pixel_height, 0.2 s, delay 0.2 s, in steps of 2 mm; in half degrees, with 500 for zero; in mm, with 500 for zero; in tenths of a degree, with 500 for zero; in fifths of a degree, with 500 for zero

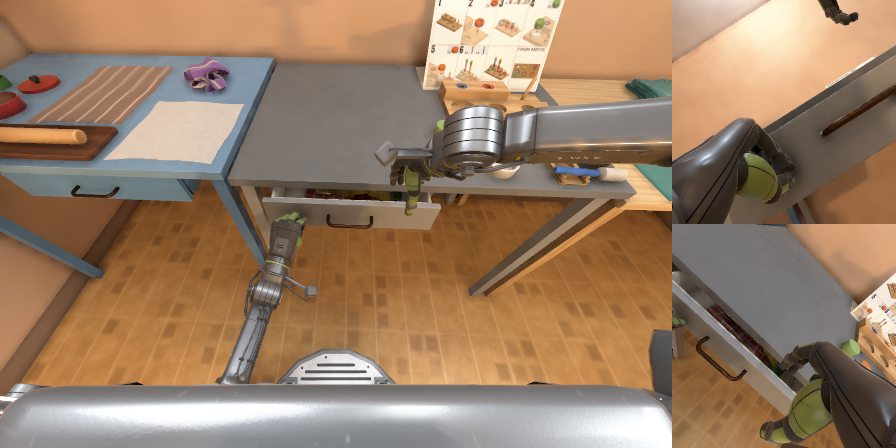R 143 392 358, 0 100 -6, -11 5 99, 74, tips 15 2 125, 24 91 126, 6 92 125, -10 40 66, -22 39 59. L -92 558 412, 24 42 88, -10 91 -40, 0, tips 14 -37 123, 19 -47 124, 6 -44 69, -10 -41 61, -22 -40 55. Base. Head 0 54. Camera 1308, 0 81 58, 100 0 0

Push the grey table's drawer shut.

R402193458500500500501t500501500i500500500m500499500r500500500l500500500 L304212374500497500500t500496499i500495501m500500501r500500500l500500501 B500500500 E501500
